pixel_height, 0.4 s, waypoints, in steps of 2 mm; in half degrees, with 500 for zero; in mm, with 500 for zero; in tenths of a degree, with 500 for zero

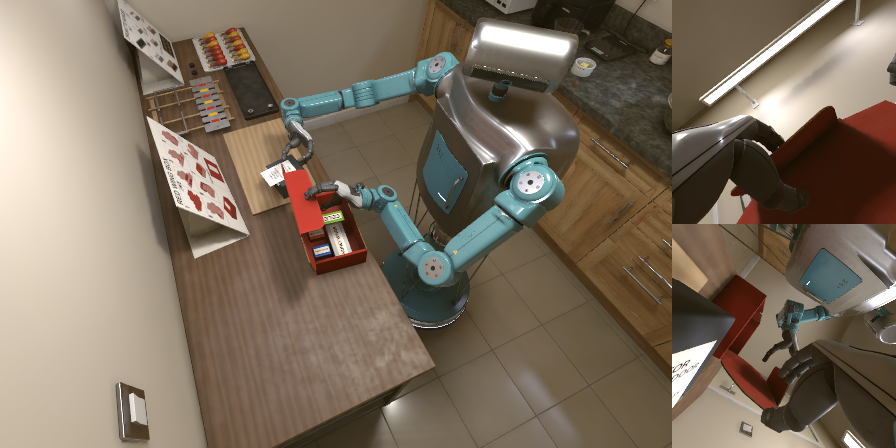R -148 830 819, -39 11 -91, 90 -14 -40, 50, tips 15 14 124, 21 79 126, 4 79 125. L -71 808 626, -93 27 -26, 26 96 8, 62, tips 15 -8 124, 21 -84 126, 4 -86 125. Base. Camera 1897, -1 83 56, 100 1 0

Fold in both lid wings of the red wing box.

R292159534500500500501t500500500i500499500m500500500 L318207528512500454495t500497500i500502500m500503500 B500500500
